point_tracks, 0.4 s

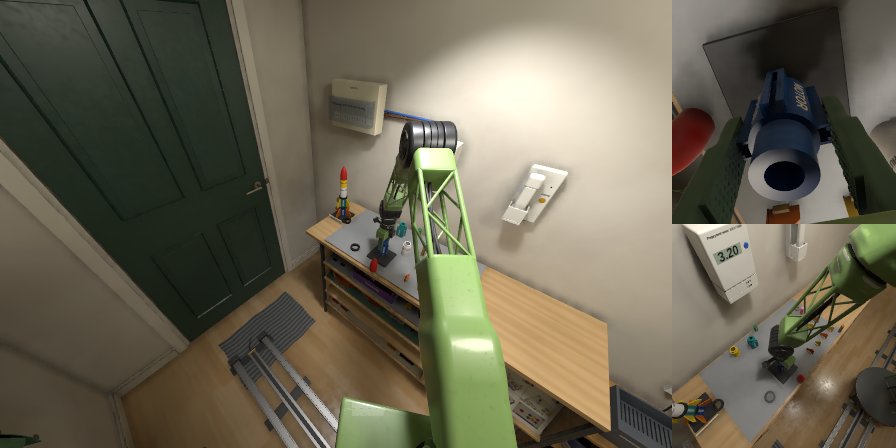R 251 119 1195, 0 78 63, 67 -47 58, 54. Base. Camera 931, 0 -78 -63
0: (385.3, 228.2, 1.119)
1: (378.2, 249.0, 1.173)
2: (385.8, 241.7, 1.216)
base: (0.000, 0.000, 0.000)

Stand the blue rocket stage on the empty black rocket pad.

0: (385.1, 229.8, 1.126)
1: (378.5, 250.0, 1.183)
2: (385.1, 243.6, 1.220)
